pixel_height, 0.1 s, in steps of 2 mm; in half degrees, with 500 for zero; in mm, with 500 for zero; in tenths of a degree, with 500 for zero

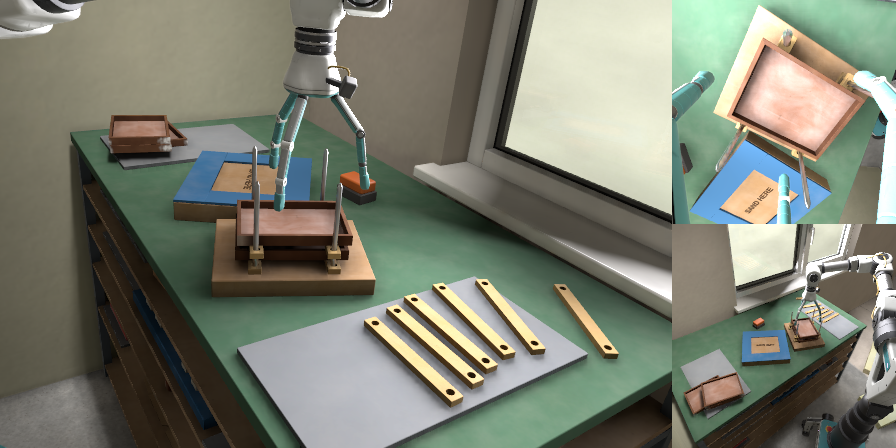R -19 343 842, 0 100 0, -99 0 -15, 175, tips 0 -94 199, 82 48 200, -82 48 199. Base. Camera 1290, 4 44 90, 100 -8 0

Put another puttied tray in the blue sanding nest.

R304144501500493500499i500500500m500500500 B500500500
